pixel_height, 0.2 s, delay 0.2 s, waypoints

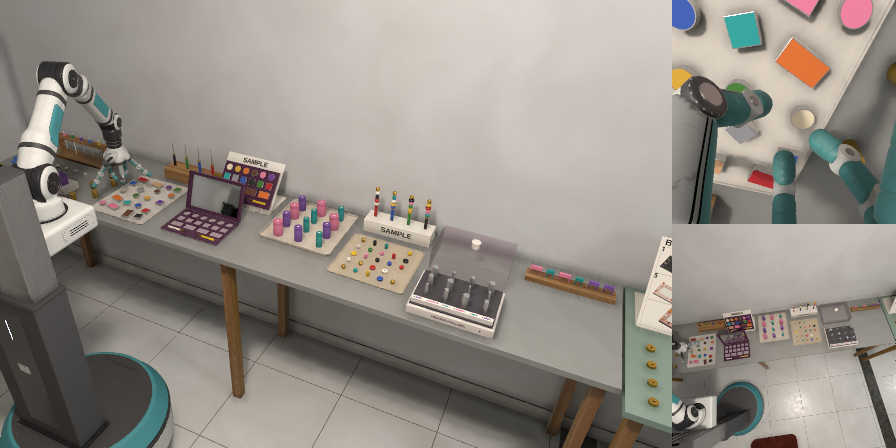R -850 1128 2012, 0 100 -1, -51 1 86, 39, tips 0 -27 146, 112 -37 130, 16 22 146, -17 23 146, -110 -36 132. Base. Camera 1219, 2 55 84, 100 -4 0

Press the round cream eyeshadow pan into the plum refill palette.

R121182047501489500494t500503500i501500500m499499500r502498500l497499497 B500501500
